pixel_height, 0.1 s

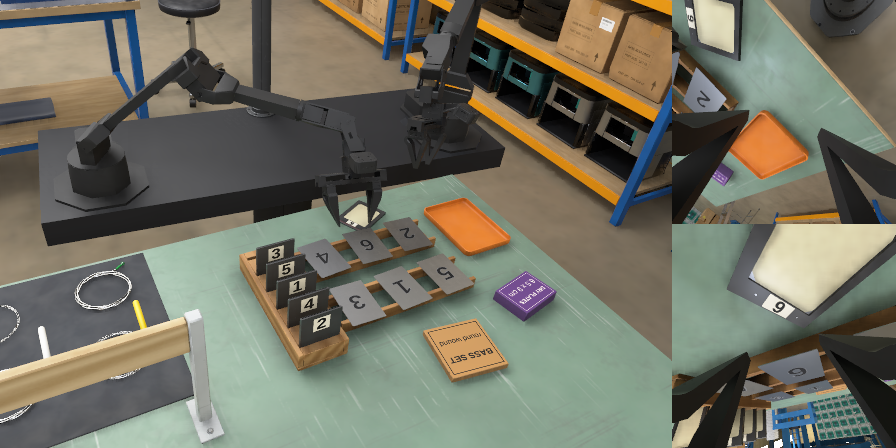R 96 748 990, 15 84 -52, 96 1 28, 66. L 255 689 1150, 1 94 -34, 55 28 79, 66. Camera 785, 5 61 79, 100 -8 0

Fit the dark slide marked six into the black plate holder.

R354223028500500500500 L423161096500500500500
